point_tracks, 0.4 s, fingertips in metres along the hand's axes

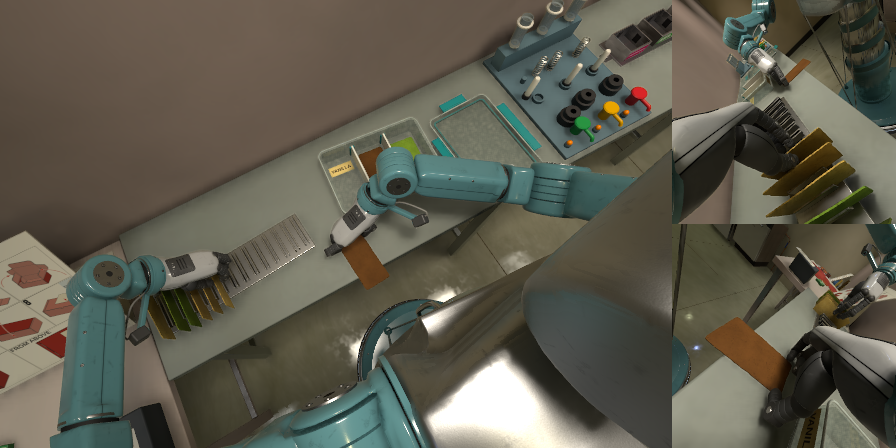R 34 40 819, 5 33 94, -85 51 -13, 33, tips 16 14 109, 15 80 110, 6 43 74. L -238 108 744, 5 33 94, -84 52 -13, 11, tips 15 -34 125, 21 -59 126, 4 -60 126. Base. Camera 786, -5 -33 -94
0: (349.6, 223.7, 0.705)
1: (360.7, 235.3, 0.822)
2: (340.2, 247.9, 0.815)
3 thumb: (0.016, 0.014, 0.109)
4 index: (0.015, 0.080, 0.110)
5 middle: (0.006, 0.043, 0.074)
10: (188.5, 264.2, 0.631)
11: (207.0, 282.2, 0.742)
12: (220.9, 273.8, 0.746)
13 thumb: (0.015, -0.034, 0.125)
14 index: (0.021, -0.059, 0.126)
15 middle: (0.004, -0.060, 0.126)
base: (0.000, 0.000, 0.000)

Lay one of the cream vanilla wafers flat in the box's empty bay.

0: (350.1, 224.1, 0.706)
1: (358.2, 237.5, 0.822)
2: (343.6, 246.4, 0.817)
3 thumb: (0.015, 0.017, 0.109)
4 index: (0.016, 0.076, 0.108)
5 middle: (0.006, 0.043, 0.072)
10: (188.4, 264.1, 0.630)
11: (209.3, 280.7, 0.742)
12: (218.5, 275.1, 0.745)
13 thumb: (0.015, -0.042, 0.125)
14 index: (0.021, -0.051, 0.125)
15 middle: (0.004, -0.051, 0.126)
